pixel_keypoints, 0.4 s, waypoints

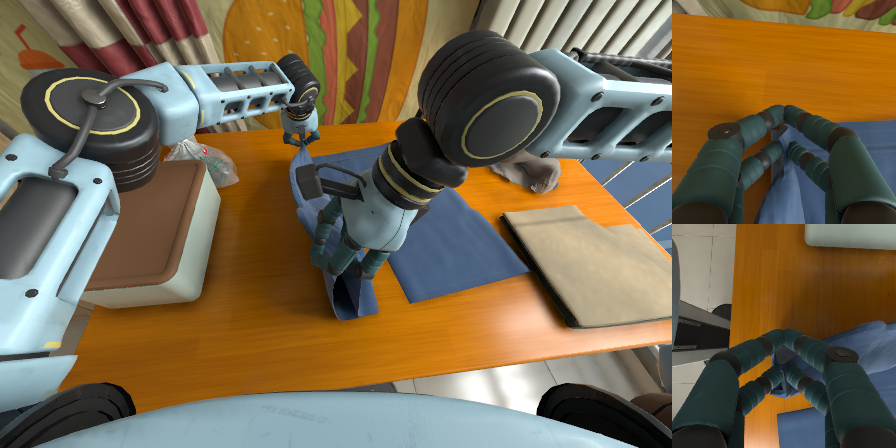R -6 41 322, -46 56 68, -16 -81 56, 0, tips 19 -5 131, 19 5 132, -19 7 129, -19 -7 129. L -94 -235 671, -10 9 99, 98 -16 12, 0, tips 19 5 131, 19 -5 132, -19 -8 130, -19 9 129. Base. Head 0 55. Camera 508, 0 -57 -82

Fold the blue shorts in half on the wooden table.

R553456499497556499494536499t500524485i500464473m500471481r500529480 L463333500469367500461369500t500477485i500535474m500531479r500470481 B530400501 E499500
